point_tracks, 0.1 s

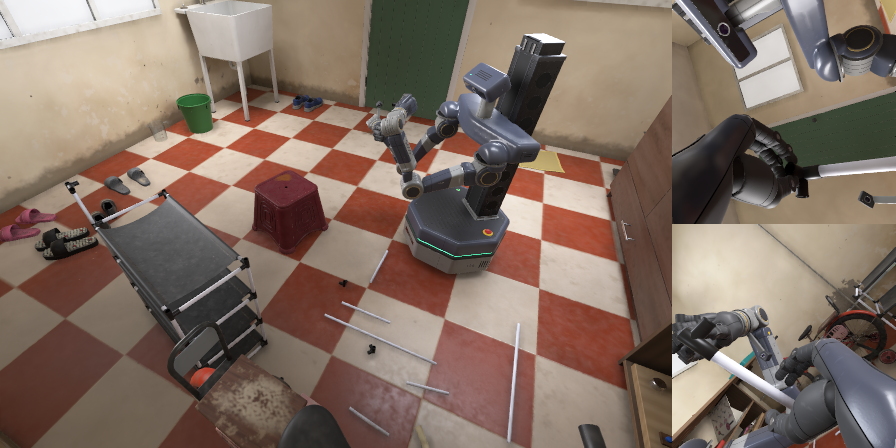R 258 -416 1506, 68 40 -61, -73 30 -62, 36, tips 15 21 124, 24 72 125, 7 73 125, -10 40 66, -22 39 60. L 277 -508 1416, -20 -54 82, -93 38 2, 3, tips 16 -34 125, 25 -58 126, 5 -46 122, -10 -44 56, -22 -42 51. Base. Camera 1392, 1 -74 -67
0: (372.2, 125.3, 1.579)
1: (395.9, 130.3, 1.523)
2: (388.3, 131.8, 1.488)
3: (0.015, 0.021, 0.124)
4: (0.024, 0.072, 0.125)
5: (0.007, 0.073, 0.125)
6: (-0.010, 0.040, 0.066)
7: (-0.022, 0.039, 0.060)
10: (411.1, 111.0, 1.318)
11: (397.5, 104.6, 1.416)
12: (402.5, 102.5, 1.416)
13: (0.016, -0.034, 0.125)
14: (0.025, -0.058, 0.126)
15: (0.005, -0.046, 0.122)
16: (-0.010, -0.044, 0.056)
17: (-0.022, -0.042, 0.051)
base: (0.000, 0.000, 0.000)

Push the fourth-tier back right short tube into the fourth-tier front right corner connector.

0: (372.2, 125.3, 1.579)
1: (395.4, 130.4, 1.521)
2: (388.8, 131.7, 1.491)
3: (0.015, 0.025, 0.124)
4: (0.024, 0.068, 0.125)
5: (0.007, 0.069, 0.125)
6: (-0.010, 0.041, 0.065)
7: (-0.021, 0.039, 0.060)
10: (411.0, 111.0, 1.318)
11: (397.8, 104.5, 1.417)
12: (402.2, 102.7, 1.416)
13: (0.020, -0.048, 0.120)
14: (0.021, -0.044, 0.120)
17: (-0.022, -0.042, 0.050)
